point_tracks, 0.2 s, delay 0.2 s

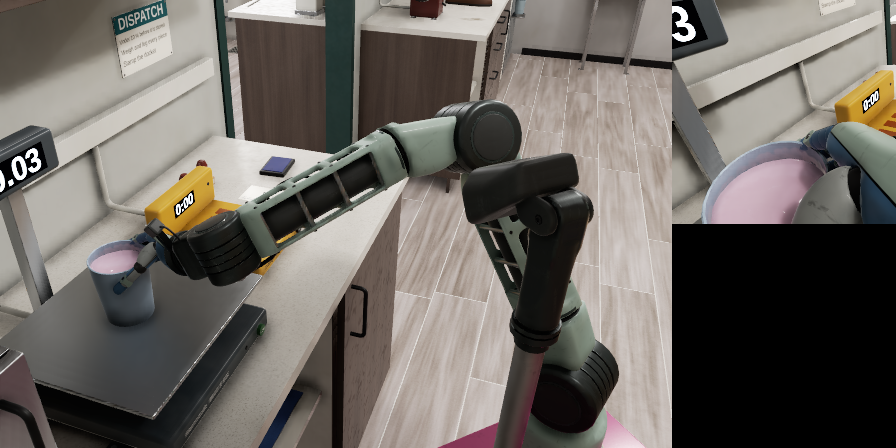R -331 69 952, -83 53 18, -16 -53 83, 81, tips 9 -5 104, 17 93 102, 3 88 105, -11 87 103, -24 89 84. Camera 753, 1 -85 -52
0: (182.2, 226.3, 0.931)
1: (117.4, 287.6, 0.911)
2: (125.5, 249.3, 0.994)
3: (0.009, -0.005, 0.104)
4: (0.017, 0.093, 0.102)
5: (0.003, 0.088, 0.105)
6: (-0.011, 0.087, 0.103)
7: (-0.024, 0.089, 0.084)

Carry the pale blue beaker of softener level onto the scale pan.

0: (183.0, 227.5, 0.933)
1: (118.9, 286.2, 0.917)
2: (125.9, 252.5, 0.991)
3: (0.014, 0.029, 0.105)
4: (0.017, 0.075, 0.107)
5: (0.003, 0.076, 0.106)
6: (-0.011, 0.083, 0.103)
7: (-0.023, 0.089, 0.085)
